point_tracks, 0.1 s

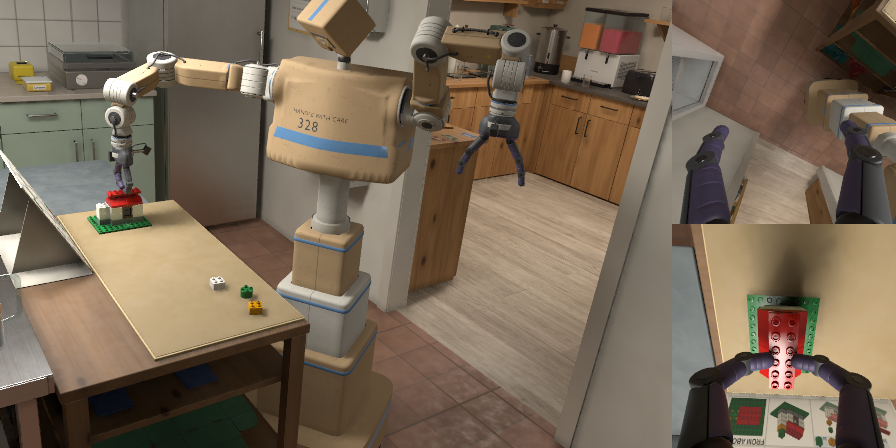R -647 -98 1953, -9 92 39, 57 37 -73, 17, tips 0 -18 131, 0 15 131. L 370 -119 1534, -9 92 39, -93 -22 31, 126, tips 0 75 146, 0 -74 147. Base. Camera 831, 9 -92 -38
0: (121.4, 153.0, 1.906)
1: (121.1, 188.8, 1.967)
2: (125.1, 192.7, 1.940)
3: (0.000, -0.018, 0.131)
4: (0.000, 0.015, 0.131)
10: (498.9, 124.5, 1.487)
11: (459.5, 167.7, 1.556)
12: (520.5, 179.5, 1.511)
13: (0.000, 0.075, 0.146)
14: (0.000, -0.074, 0.147)
base: (0.000, 0.000, 0.000)

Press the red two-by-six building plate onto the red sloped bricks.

0: (121.5, 155.8, 1.910)
1: (122.0, 192.2, 1.965)
2: (124.4, 194.6, 1.949)
3: (0.000, -0.014, 0.128)
4: (0.000, 0.008, 0.127)
10: (498.9, 124.5, 1.487)
11: (459.4, 167.7, 1.556)
12: (520.5, 179.5, 1.511)
